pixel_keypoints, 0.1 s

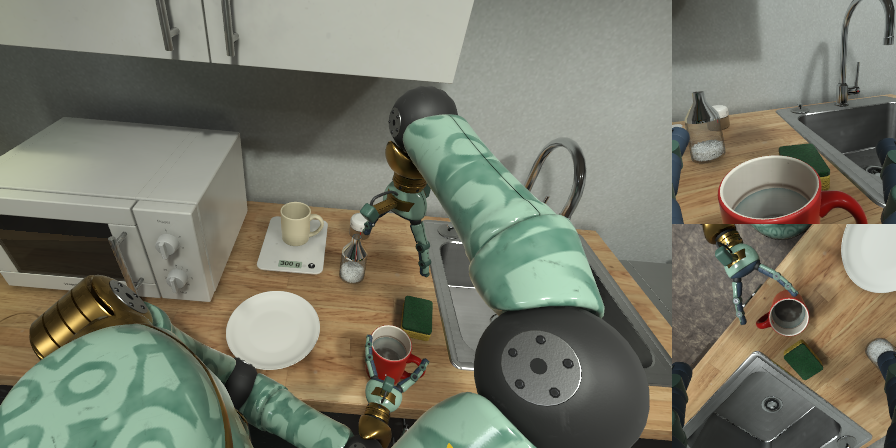R 76 31 478, -7 78 62, -67 -50 55, 83, tips 0 -50 96, 0 49 97. L 101 215 620, 37 -66 65, 92 35 -17, 83, tips 0 50 96, 0 -49 97. Camera 695, 7 -78 -62

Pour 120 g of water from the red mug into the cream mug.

R575414500 L538811482583724513524694514
